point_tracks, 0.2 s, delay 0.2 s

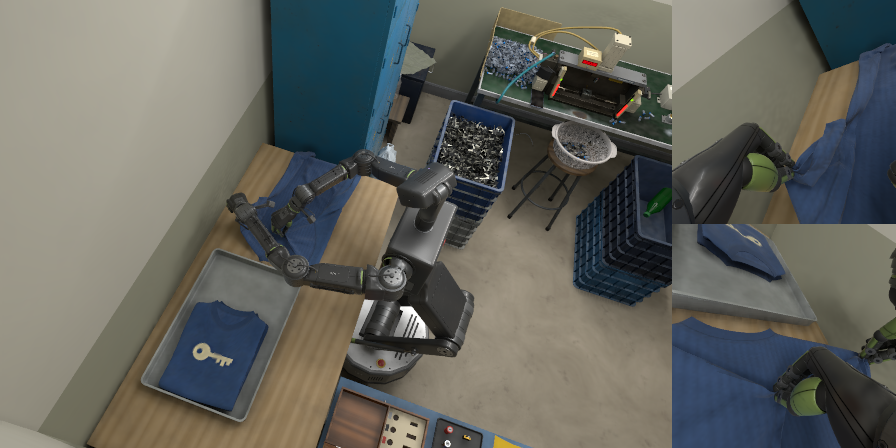R -226 37 1917, -9 53 84, -88 35 -32, 0, tips 14 41 125, 22 51 126, 4 52 126, -13 47 122, -28 49 109. L -382 -58 1859, -16 38 91, 39 87 -30, 0, tips 14 -40 125, 22 -51 126, 3 -50 126, -13 -47 122, -28 -49 109. Base. Camera 2490, 9 -53 -84
0: (281.2, 216.3, 1.816)
1: (283.6, 231.0, 1.920)
2: (279.2, 232.7, 1.914)
3: (0.014, 0.041, 0.125)
4: (0.022, 0.051, 0.126)
5: (0.004, 0.052, 0.126)
6: (-0.013, 0.047, 0.122)
7: (-0.028, 0.049, 0.109)
10: (240.5, 195.9, 1.750)
11: (242.2, 210.8, 1.856)
12: (240.6, 206.6, 1.862)
13: (0.014, -0.040, 0.125)
14: (0.022, -0.051, 0.126)
15: (0.003, -0.050, 0.126)
16: (-0.013, -0.047, 0.122)
17: (-0.028, -0.049, 0.109)
base: (0.000, 0.000, 0.000)

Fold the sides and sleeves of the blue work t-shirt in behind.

0: (279.4, 215.8, 1.818)
1: (282.0, 230.5, 1.923)
2: (277.6, 232.2, 1.916)
3: (0.020, 0.076, 0.106)
4: (0.019, 0.031, 0.116)
5: (0.005, 0.041, 0.120)
7: (-0.027, 0.050, 0.109)
13: (0.020, -0.076, 0.106)
14: (0.018, -0.030, 0.116)
15: (0.005, -0.039, 0.120)
16: (-0.013, -0.048, 0.122)
